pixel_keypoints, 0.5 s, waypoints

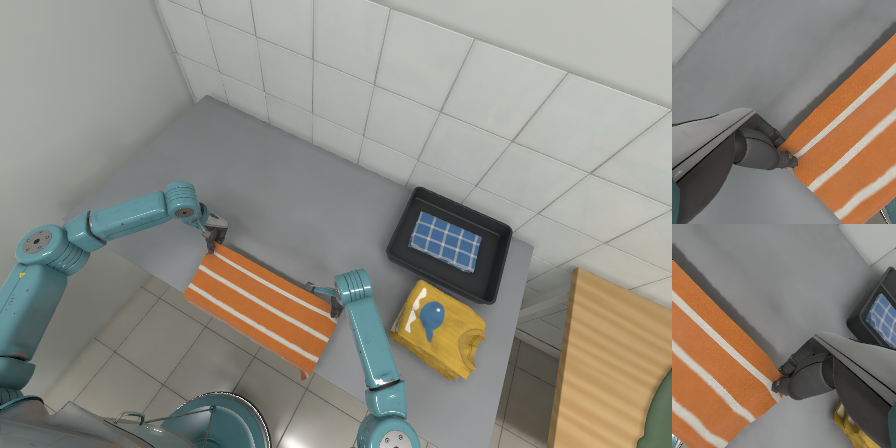R -5 238 828, -29 81 51, 29 -43 85, 0, tips 15 42 124, 19 53 126, 4 46 125. L -359 71 889, -30 81 50, -40 37 -84, 0, tips 17 -42 126, 21 -54 126, 5 -49 126. Base. Camera 1692, 7 -47 -88

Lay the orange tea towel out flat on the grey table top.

R511582501496633501498626501t503520492i500484494m501494496 L381484501374537501379533501t500476490i499515494m499508495 B608499500
